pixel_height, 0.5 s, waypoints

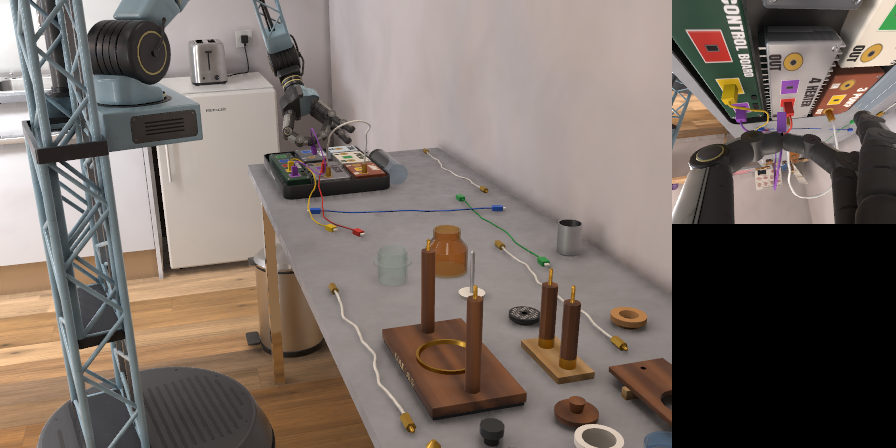R -78 475 2021, 30 76 -58, 95 -18 25, 0, tips 0 -13 158, 30 99 175, 0 6 160, -30 105 172. Base. Camera 599, -1 33 94, 100 3 0

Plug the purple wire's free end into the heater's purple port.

R317146111492504498500t500507495i500500500m500488493r500503497 B500500500
